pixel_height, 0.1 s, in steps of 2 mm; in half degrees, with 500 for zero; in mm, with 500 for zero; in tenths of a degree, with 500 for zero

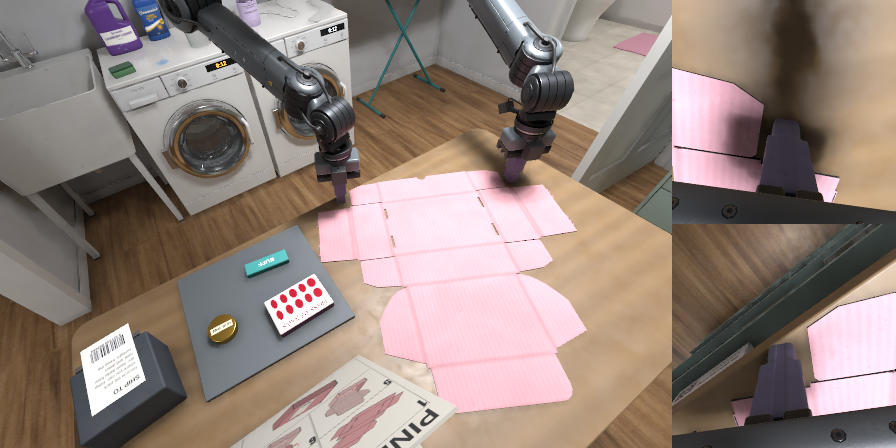R -40 546 551, -1 100 0, 100 1 8, 0. L 372 546 586, 0 100 0, 100 0 9, 0. Base. Camera 1418, -7 76 65, 100 9 0

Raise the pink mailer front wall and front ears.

R345195436500500499501 L506174436500500500501 B500500500
